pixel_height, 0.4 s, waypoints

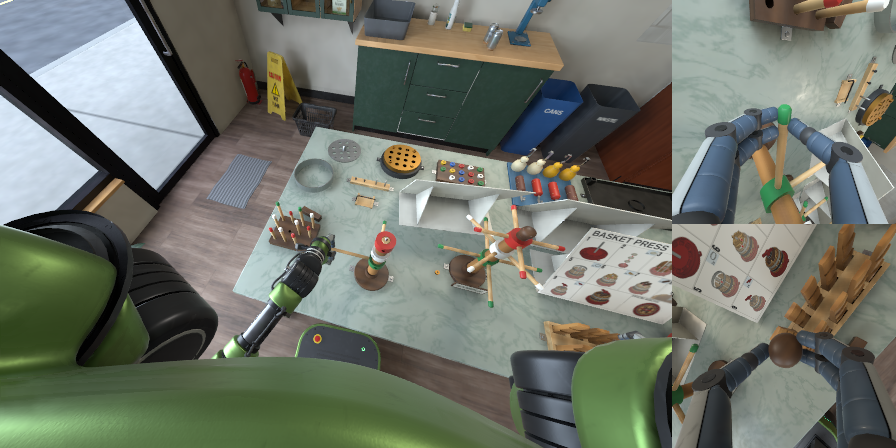R 786 685 16, 29 84 46, 41 33 -85, 28, tips 0 -23 145, 12 22 146, -12 23 146. L -17 738 326, 27 86 43, 25 -50 83, 8, tips 0 12 145, 12 -14 147, -12 -12 146. Base. Camera 898, 0 86 50, 100 0 0

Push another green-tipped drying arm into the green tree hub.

R630346214500500500484t500520492i500486496m500483494 L332248161500500500492t500492497i500508497m500507497 B500500500
